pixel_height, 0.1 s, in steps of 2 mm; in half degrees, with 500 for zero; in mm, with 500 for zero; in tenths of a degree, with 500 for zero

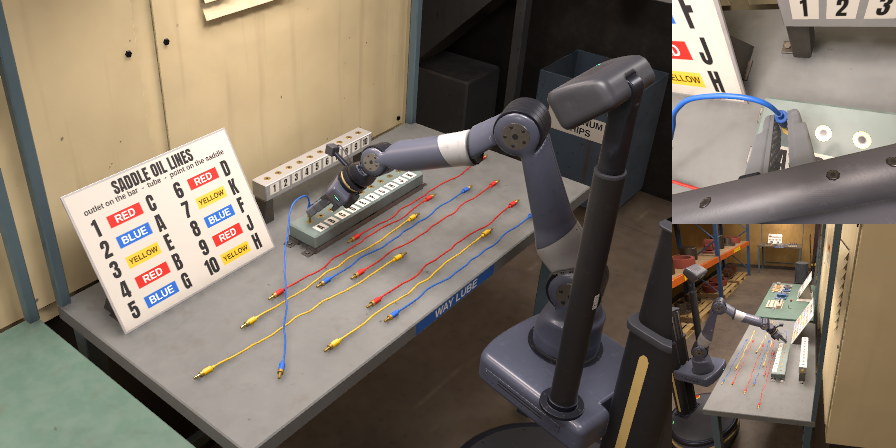R -56 988 1604, -67 71 21, 30 1 95, 10. Base. Camera 1937, 0 54 84, 100 0 0

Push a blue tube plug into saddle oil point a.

R312211470500500500490 B500500500
